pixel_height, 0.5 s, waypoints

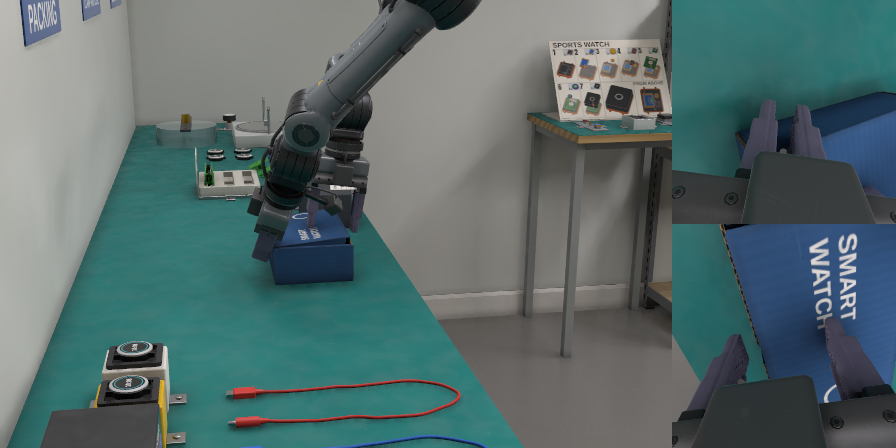R -10 441 1574, -15 99 -3, -98 -15 -14, 69. L -130 463 1489, -31 85 43, 17 -40 90, 16. Base. Camera 521, 0 27 96, 100 1 0

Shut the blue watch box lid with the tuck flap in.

R333227068500500499499 L263249056500500500500 B500500500
